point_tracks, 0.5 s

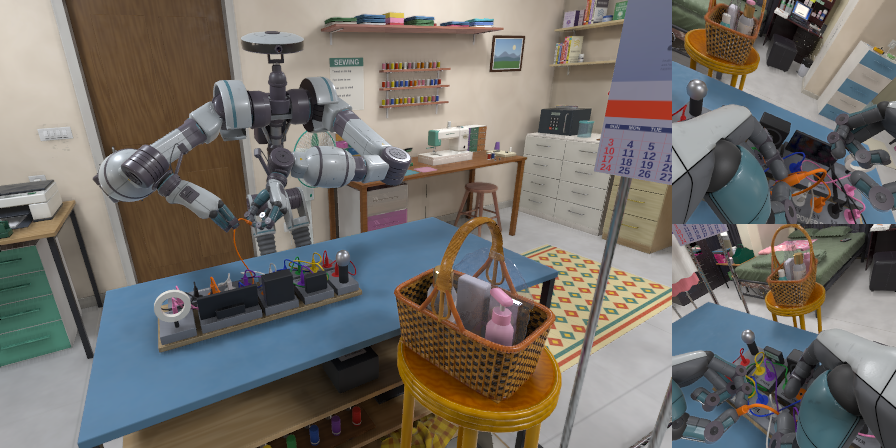R -296 -2 1042, 37 52 77, 72 36 -59, 10, tips 24 37 133, 26 80 135, 8 55 92. L -248 7 1106, -62 75 -21, -70 -42 58, 0, tips 24 -45 134, 28 -69 136, 9 -56 78. Base. Camera 576, -4 -94 -35
0: (200.5, 197.4, 0.949)
1: (225.3, 220.5, 1.050)
2: (231.2, 224.3, 1.033)
3: (0.024, 0.037, 0.133)
4: (0.026, 0.080, 0.135)
5: (0.008, 0.055, 0.092)
10: (277.7, 195.4, 1.131)
11: (249.0, 224.0, 1.111)
12: (252.9, 226.8, 1.100)
13: (0.024, -0.045, 0.134)
14: (0.028, -0.069, 0.136)
15: (0.009, -0.056, 0.078)
base: (0.000, 0.000, 0.000)

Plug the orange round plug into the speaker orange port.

0: (211.2, 196.1, 0.980)
1: (237.0, 216.3, 1.082)
2: (242.6, 220.3, 1.063)
3: (0.024, 0.037, 0.134)
4: (0.026, 0.079, 0.135)
5: (0.008, 0.055, 0.093)
10: (277.6, 195.2, 1.131)
11: (249.0, 223.8, 1.112)
12: (253.0, 226.7, 1.100)
13: (0.025, -0.049, 0.132)
14: (0.029, -0.062, 0.131)
